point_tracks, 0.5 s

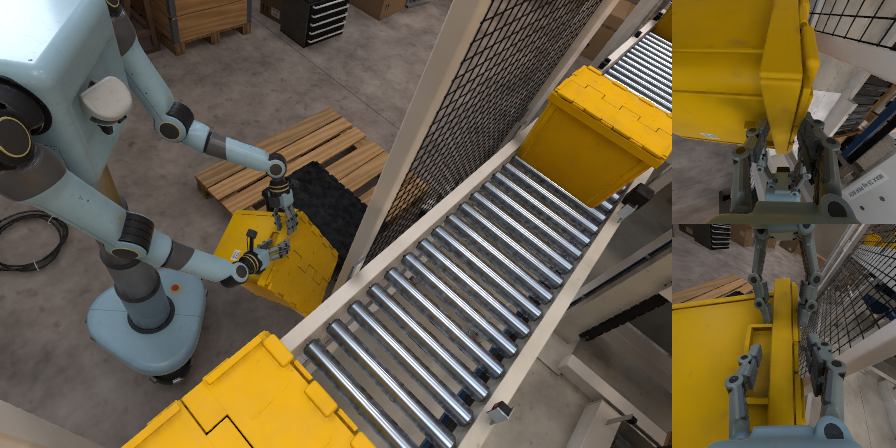R -194 66 1348, 46 -36 81, 89 13 -44, 58. L -172 17 1371, 8 88 47, 87 17 -46, 38. Camera 2077, 19 -57 -80
0: (255.9, 257.7, 1.251)
1: (268.4, 240.6, 1.365)
2: (287.4, 244.1, 1.331)
10: (279.9, 196.2, 1.315)
11: (291.8, 229.4, 1.358)
12: (278.2, 226.5, 1.384)

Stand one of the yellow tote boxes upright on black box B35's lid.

0: (247.4, 259.9, 1.216)
1: (261.0, 242.1, 1.331)
2: (280.2, 245.8, 1.297)
10: (279.8, 195.0, 1.311)
11: (290.7, 228.1, 1.356)
12: (279.3, 225.7, 1.379)
